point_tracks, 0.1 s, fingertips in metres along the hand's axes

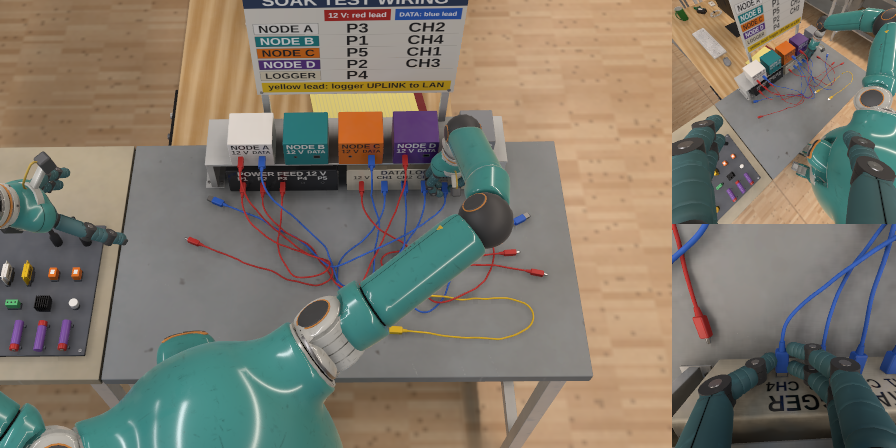R 243 -81 1808, -4 43 90, -100 4 -6, 9, tips 0 -15 145, 12 11 146, -12 10 146. L -371 -24 1201, 46 0 89, 71 61 -37, 126, tips 0 75 145, 12 -74 147, -12 -74 147. Base. Camera 2433, -2 -50 -86
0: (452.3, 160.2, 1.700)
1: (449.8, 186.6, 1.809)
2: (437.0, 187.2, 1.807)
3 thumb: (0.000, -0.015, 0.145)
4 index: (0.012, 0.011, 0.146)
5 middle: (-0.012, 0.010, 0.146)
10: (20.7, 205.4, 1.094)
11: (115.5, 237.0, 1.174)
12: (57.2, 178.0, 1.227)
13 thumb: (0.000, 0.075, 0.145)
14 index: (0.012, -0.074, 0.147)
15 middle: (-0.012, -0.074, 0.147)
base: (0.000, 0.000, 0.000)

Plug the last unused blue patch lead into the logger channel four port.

0: (452.0, 156.6, 1.704)
1: (447.5, 182.3, 1.814)
2: (438.7, 182.6, 1.813)
3 thumb: (0.000, 0.008, 0.133)
4 index: (0.012, -0.009, 0.137)
5 middle: (-0.012, -0.008, 0.138)
10: (20.9, 204.6, 1.095)
11: (115.6, 236.4, 1.175)
12: (57.4, 177.5, 1.228)
